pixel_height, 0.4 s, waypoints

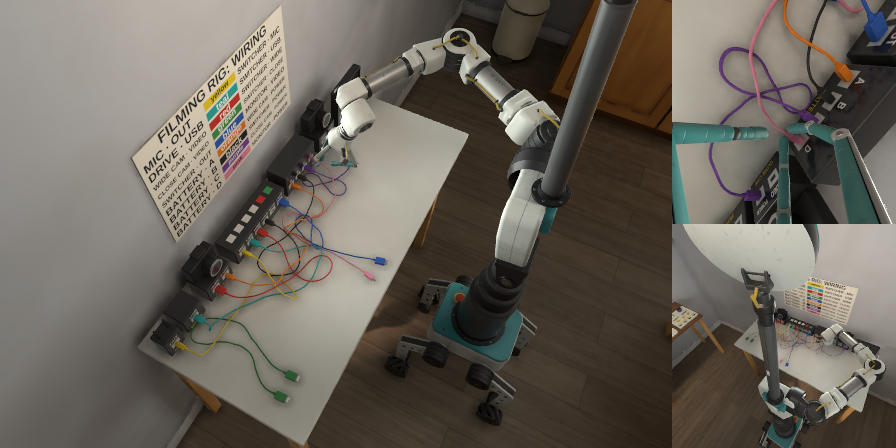R -42 1322 1072, -39 91 17, -83 -43 37, 22, tips 0 -29 167, 12 6 199, -9 5 200. Base. Camera 1367, 0 85 53, 100 0 0

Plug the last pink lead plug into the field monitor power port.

R325159073500508500502t500500500i500500500m498502499 B500500500
